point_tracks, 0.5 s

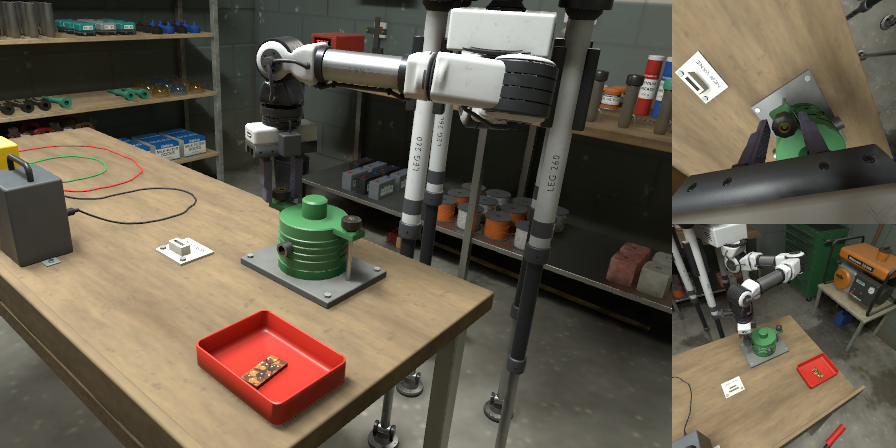R -95 -55 950, -4 92 40, 88 -15 45, 41. Base. Camera 455, 5 -92 -40
0: (280.6, 123.1, 0.902)
1: (263.9, 193.8, 0.936)
2: (296.3, 189.3, 0.963)
base: (0.000, 0.000, 0.000)

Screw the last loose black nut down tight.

0: (280.4, 122.8, 0.901)
1: (279.7, 197.5, 0.922)
2: (280.7, 185.2, 0.977)
